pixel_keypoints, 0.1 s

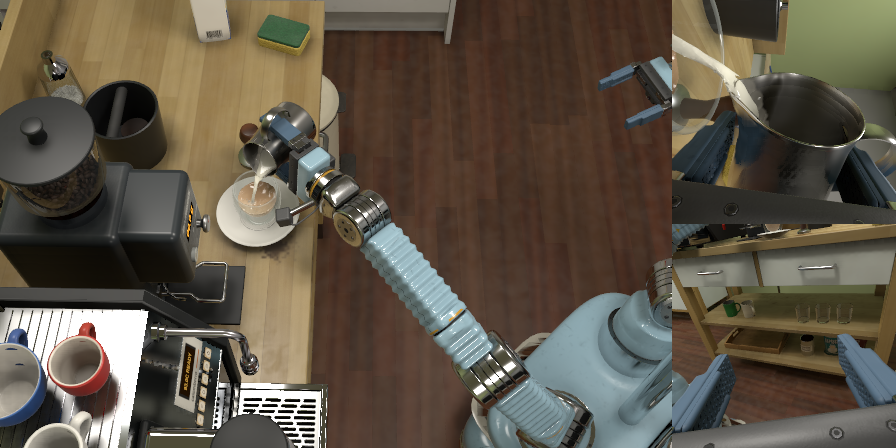R 573 -246 1620, -91 41 -1, -37 -82 44, 94. L -112 -146 1361, -69 -61 38, 7 -58 -81, 86. Camera 2121, -2 -52 -86

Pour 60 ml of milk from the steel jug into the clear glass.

R832283500793350500764288500 L482432500435347509434394493
